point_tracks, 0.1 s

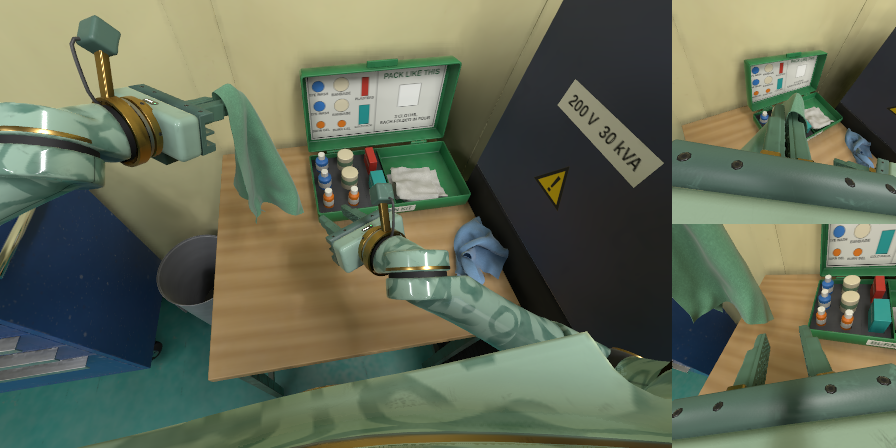R 1 -12 545, -48 -36 80, 84 -44 31, 35. L -153 -164 420, 46 -48 74, 87 41 -27, 2. Base. Head -11 56. Camera 687, 0 -56 -83
0: (374.7, 244.0, 0.449)
1: (322.3, 222.9, 0.536)
2: (348.3, 209.6, 0.553)
10: (142.6, 125.8, 0.331)
11: (229.8, 106.7, 0.417)
12: (217.6, 101.8, 0.423)
base: (0.000, 0.000, 0.000)
head: (-0.199, 0.980)

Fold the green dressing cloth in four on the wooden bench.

0: (370.2, 244.2, 0.447)
1: (317.7, 221.7, 0.533)
2: (343.9, 208.3, 0.550)
10: (148.6, 119.6, 0.332)
11: (231.7, 100.4, 0.420)
12: (217.4, 95.7, 0.426)
head: (-0.198, 0.980)
